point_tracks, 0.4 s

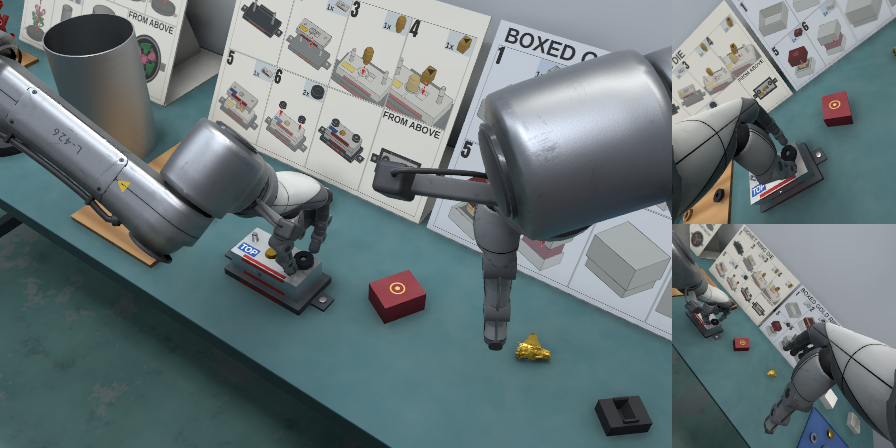R 128 38 551, 0 73 68, 28 -66 70, 104, tips 9 -10 133, 25 112 135, 7 113 135, -11 113 131. L -42 38 869, 0 73 68, -59 56 -59, 17, tips 15 -27 134, 16 -74 135, 7 -47 80, -11 -44 71. Base. Camera 688, -1 -73 -69
0: (522.5, 151.2, 0.469)
1: (484.9, 329.9, 0.508)
2: (503.3, 220.5, 0.594)
3: (0.009, -0.010, 0.133)
4: (0.025, 0.112, 0.135)
5: (0.007, 0.113, 0.135)
6: (-0.011, 0.113, 0.131)
10: (298.3, 180.1, 0.787)
11: (293.2, 261.8, 0.858)
12: (311.0, 244.9, 0.880)
13: (0.015, -0.027, 0.134)
14: (0.016, -0.074, 0.135)
15: (0.007, -0.047, 0.080)
16: (-0.011, -0.044, 0.071)
base: (0.000, 0.000, 0.000)

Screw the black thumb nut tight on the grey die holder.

0: (522.0, 151.2, 0.469)
1: (484.5, 330.1, 0.508)
2: (502.9, 220.5, 0.594)
10: (298.2, 180.3, 0.788)
11: (291.5, 261.2, 0.860)
12: (312.0, 245.7, 0.880)
13: (0.014, -0.027, 0.135)
14: (0.017, -0.074, 0.135)
